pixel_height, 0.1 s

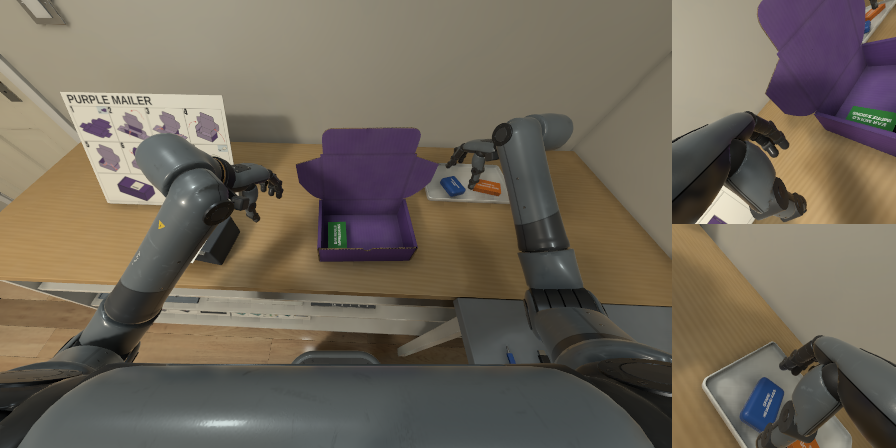R 376 462 511, 0 100 0, -28 0 96, 84, tips 17 -4 124, 28 94 127, 6 98 125, -17 98 121. L -165 402 339, 0 100 3, -40 3 -91, 62, tips 17 -8 124, 27 -86 125, 6 -86 125, -16 -87 121. Base. Head 0 55. Camera 540, 0 82 57, 100 0 0

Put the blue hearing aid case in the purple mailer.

R457177056500501500499t500500500i501504498m500500500r500500500 L265203138500500500501t500500500i500500500m500501500r500500500 B500500500
